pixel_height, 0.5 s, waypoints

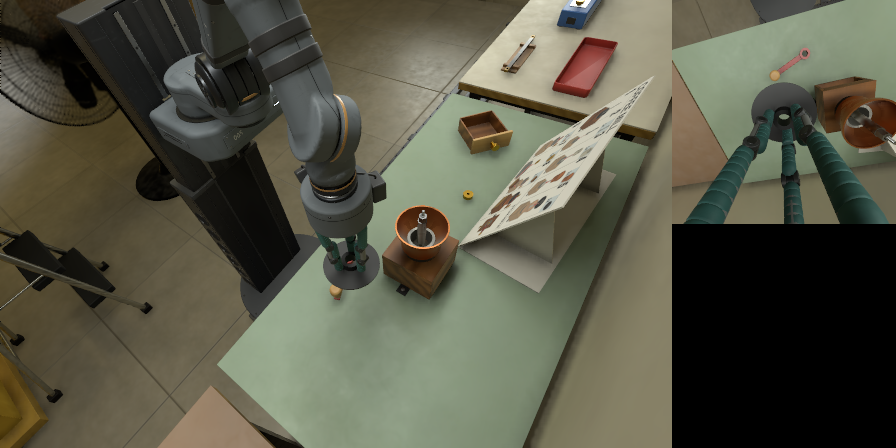R -56 561 337, -1 100 0, 13 0 99, 31. Base. Camera 759, -12 80 59, 99 15 0

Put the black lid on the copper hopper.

R415200256500500500494
